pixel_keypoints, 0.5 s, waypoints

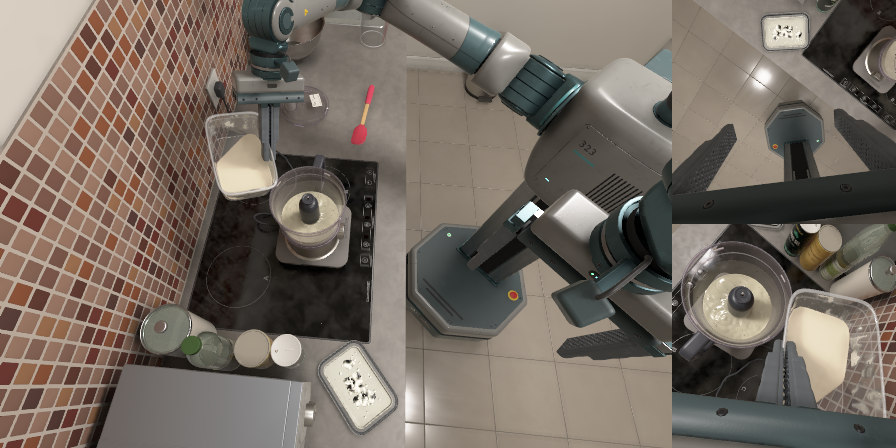R -146 -152 739, -12 77 62, -90 17 -40, 3. L 229 95 419, -1 42 91, -64 -70 32, 128. Camera 946, 2 -42 -91

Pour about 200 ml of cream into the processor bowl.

R458327475449403484442404485 L751571500
